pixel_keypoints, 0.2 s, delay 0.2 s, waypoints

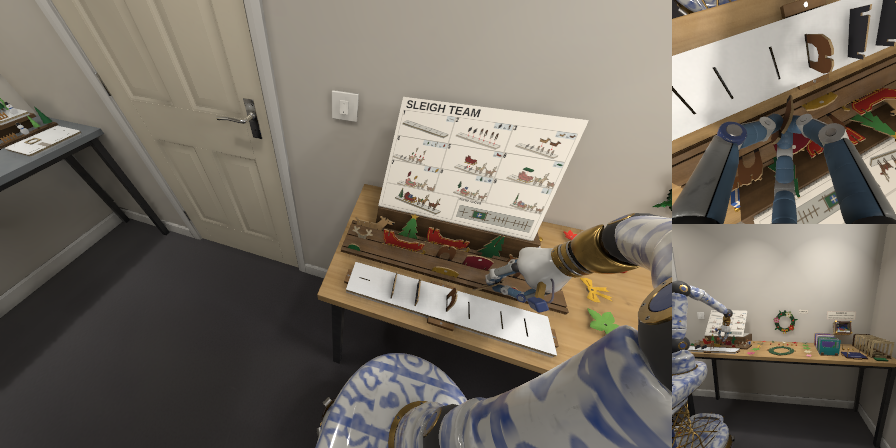R 368 135 567, -27 45 85, -37 -86 34, 1, tips 0 -10 147, 6 5 146, -6 5 146. Base. Head 16 48. Camera 605, 0 -67 -74

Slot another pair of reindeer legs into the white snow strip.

R721585487660604485656597473t500509495i490493494m510494494 B500500500
